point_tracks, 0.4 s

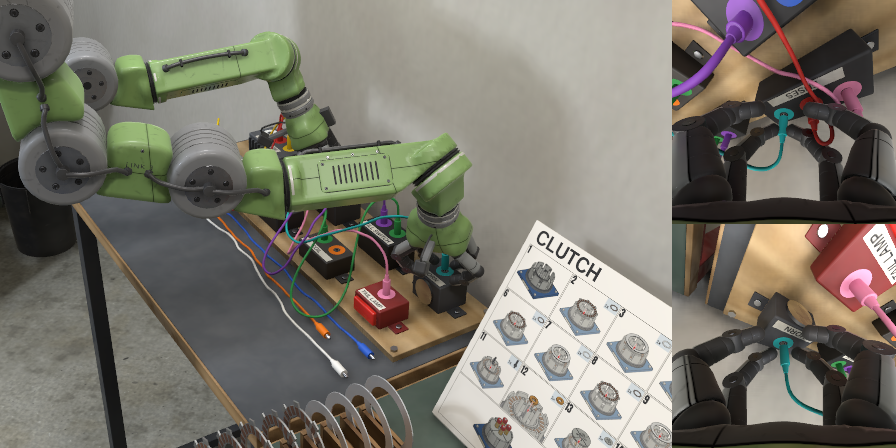R 162 71 1475, 12 59 80, -93 -22 29, 36, tips 18 -26 131, 18 26 130, -18 16 147, -18 -16 147. L -3 -76 1702, 41 80 44, 5 -50 86, 36, tips 18 26 131, 18 -26 130, -18 -12 145, -18 10 144. Base. Camera 904, 1 -85 -52
0: (438.0, 223.8, 1.378)
1: (457.8, 273.5, 1.466)
2: (422.8, 265.0, 1.483)
3: (0.018, -0.026, 0.131)
4: (0.018, 0.026, 0.130)
5: (-0.018, 0.016, 0.147)
6: (-0.018, -0.016, 0.147)
10: (305.3, 123.4, 1.649)
11: (334.4, 173.2, 1.726)
12: (332.7, 187.8, 1.678)
13: (0.018, 0.026, 0.131)
14: (0.018, -0.026, 0.130)
15: (-0.018, -0.012, 0.145)
16: (-0.018, 0.010, 0.144)
base: (0.000, 0.000, 0.000)

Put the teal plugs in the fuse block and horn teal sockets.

0: (438.7, 224.0, 1.379)
1: (458.4, 273.8, 1.467)
2: (423.3, 265.3, 1.484)
3: (0.018, -0.026, 0.130)
4: (0.018, 0.026, 0.131)
5: (-0.018, 0.017, 0.146)
6: (-0.018, -0.016, 0.146)
10: (305.5, 127.1, 1.653)
11: (333.7, 177.1, 1.731)
12: (331.9, 191.8, 1.682)
15: (-0.018, -0.020, 0.145)
16: (-0.018, 0.019, 0.145)
